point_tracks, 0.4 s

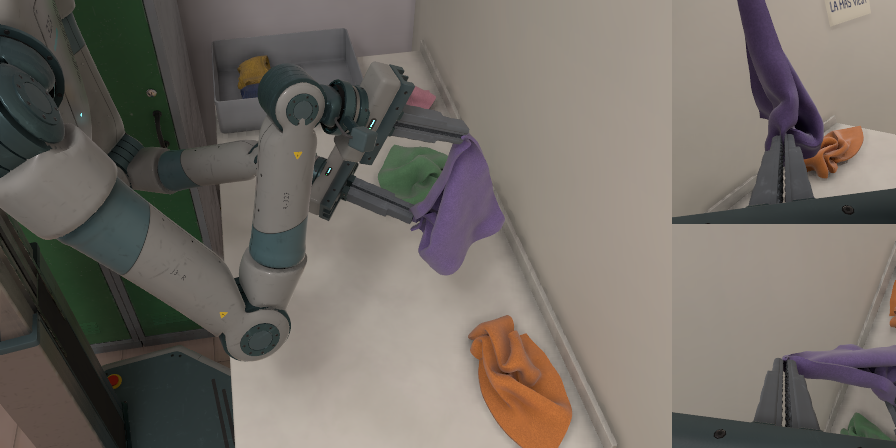R 170 -132 917, 87 8 49, -39 72 58, 4. L 123 -19 1110, 91 39 -14, -41 78 -46, 4. Base. Camera 1029, -1 -68 -73
0: (384.6, 116.4, 0.858)
1: (459.0, 123.4, 0.910)
2: (450.4, 137.2, 0.924)
10: (343.2, 185.0, 1.127)
11: (404.2, 217.2, 1.104)
12: (409.2, 206.5, 1.115)
base: (0.000, 0.000, 0.000)

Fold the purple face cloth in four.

0: (386.9, 117.5, 0.858)
1: (461.6, 124.0, 0.910)
2: (452.2, 138.8, 0.925)
10: (340.5, 167.9, 1.123)
11: (401.3, 201.4, 1.116)
12: (405.6, 191.4, 1.124)
